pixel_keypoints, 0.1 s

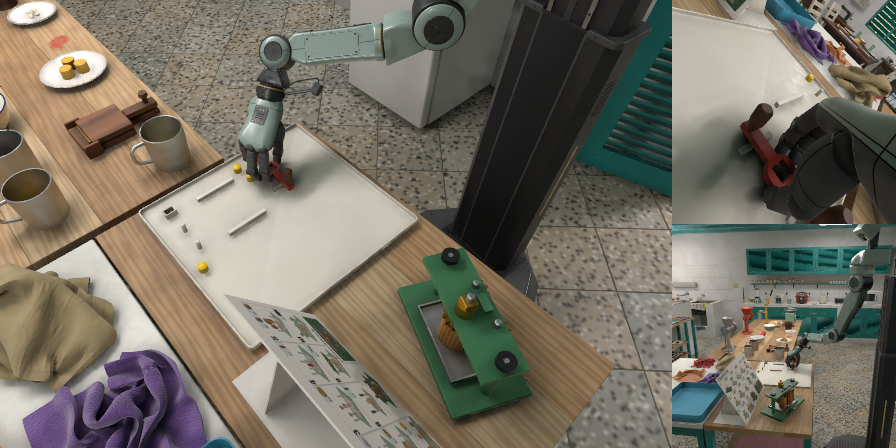R -157 -136 1120, 0 62 79, -41 72 -56, 37, tips 20 27 148, 31 83 150, 8 83 149, -13 48 76. Base. Camera 823, 0 -61 -79

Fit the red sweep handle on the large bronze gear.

R428351488439401485430418492t502522495i499489498m500489497r500500497 B500500500
